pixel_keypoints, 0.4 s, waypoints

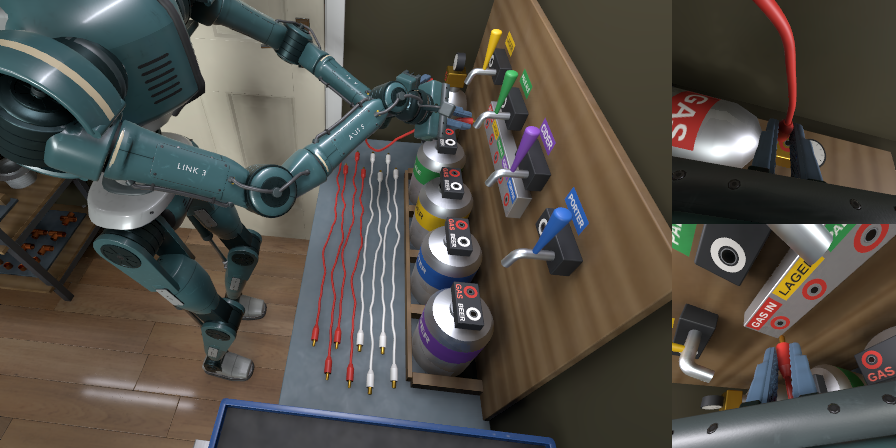R 283 -228 823, 87 6 48, -8 100 3, 14. L 247 -393 1037, 65 -56 51, 1 -66 -75, 14. Base. Camera 839, 2 -63 -78

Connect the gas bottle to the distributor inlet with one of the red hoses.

R585328500627338500626351500 L564304494589274500588284490 B500500500
